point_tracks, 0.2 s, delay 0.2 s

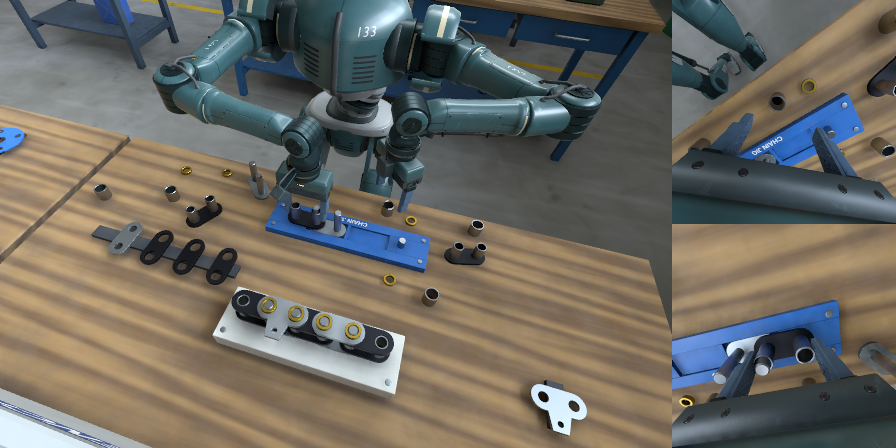R -69 -30 802, -4 62 78, -95 -26 15, 74. L 127 -71 797, -3 61 79, 45 72 -53, 83. Base. Camera 673, 4 -62 -78
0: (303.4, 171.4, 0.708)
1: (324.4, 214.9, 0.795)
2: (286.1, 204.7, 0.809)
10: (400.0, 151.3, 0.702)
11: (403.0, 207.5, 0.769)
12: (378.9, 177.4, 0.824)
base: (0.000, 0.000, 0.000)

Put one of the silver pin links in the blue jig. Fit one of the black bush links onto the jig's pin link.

0: (303.5, 173.6, 0.713)
1: (326.6, 217.3, 0.799)
2: (284.0, 205.9, 0.815)
10: (400.0, 151.3, 0.702)
11: (403.1, 207.5, 0.769)
12: (378.9, 177.4, 0.824)
